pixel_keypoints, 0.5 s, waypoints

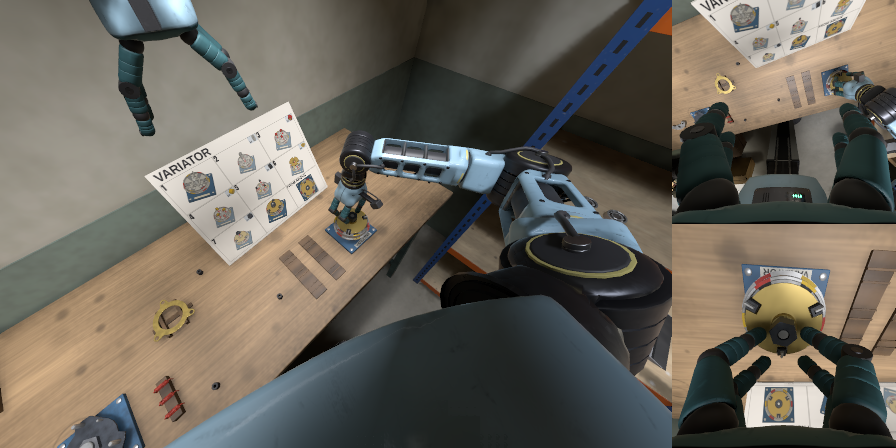R 34 -37 658, -5 51 86, -67 63 -41, 34, tips 18 -26 131, 19 25 131, -19 24 131, -19 -23 131. L -188 -161 305, 0 55 83, 89 -38 25, 112, tips 19 66 131, 19 -66 131, -19 -66 131, -19 66 131. Base. Camera 619, 0 -55 -83

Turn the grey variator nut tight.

R515444490505481480515497482t500500500i500500500m500501500r500499500 L295136501 B500500500
